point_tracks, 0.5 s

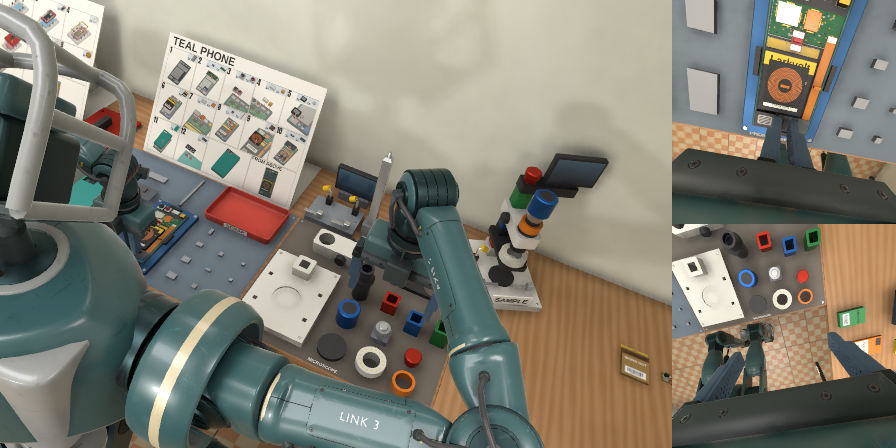R 83 107 790, -14 69 71, 91 38 -19, 110. L -421 45 1083, -14 69 71, 90 38 -20, 9. Base. Camera 1675, 14 -69 -71
0: (408.8, 241.1, 0.705)
1: (350.5, 277.2, 0.802)
2: (430.5, 311.9, 0.777)
10: (122.2, 203.0, 0.998)
11: (136.9, 247.6, 1.080)
12: (125.1, 242.1, 1.086)
base: (0.000, 0.000, 0.000)

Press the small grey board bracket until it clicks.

10: (122.5, 202.3, 0.991)
11: (135.5, 246.4, 1.074)
12: (127.2, 242.5, 1.078)
